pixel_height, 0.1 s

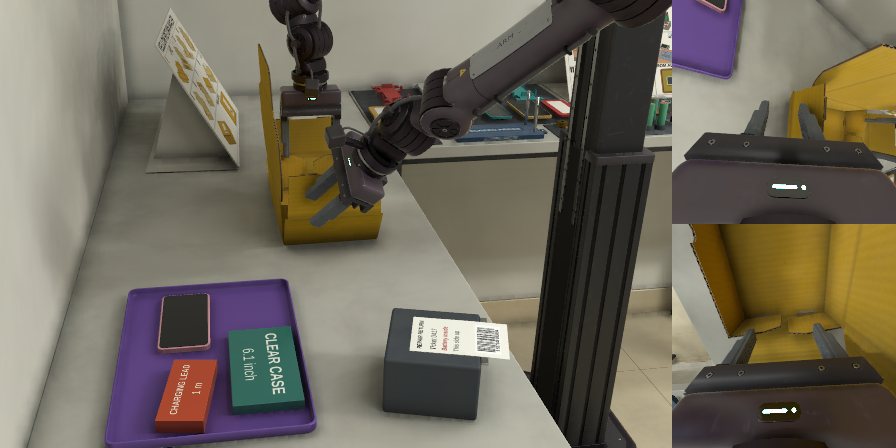R -47 511 1466, 0 100 0, -99 0 -16, 82. L -28 491 1142, -63 71 30, -15 -49 86, 42. Base. Camera 594, 0 42 91, 100 0 0

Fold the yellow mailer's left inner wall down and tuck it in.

R311152074500500499501 L312194109501500500500 B500500500
